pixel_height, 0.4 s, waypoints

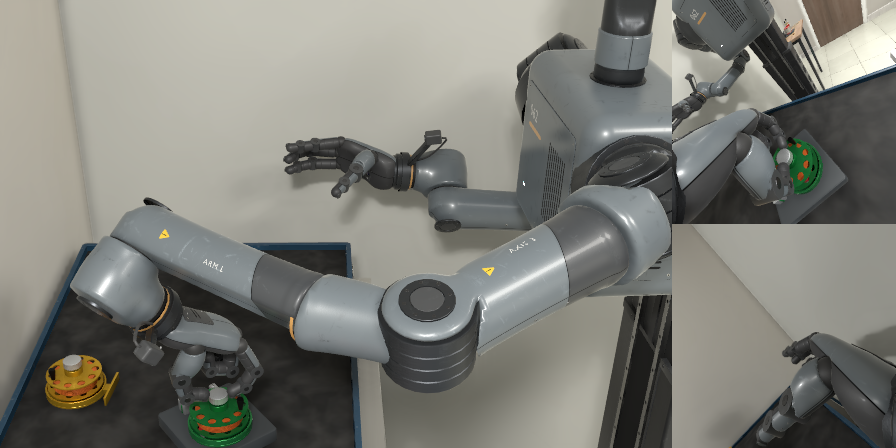R -31 617 1298, -78 6 -63, -62 -21 75, 96, tips 17 -13 122, 29 106 123, 6 107 125, -18 107 121. L -144 719 866, -1 100 1, -86 0 -51, 8, tips 15 -30 107, 26 -65 109, 6 -44 64, -13 -41 57. Base. Camera 783, 0 48 88, 100 0 0

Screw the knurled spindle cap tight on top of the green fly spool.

R314170166500500500500 L214397064500427500506t500504500i500497500m500500500r500500499 B500500500
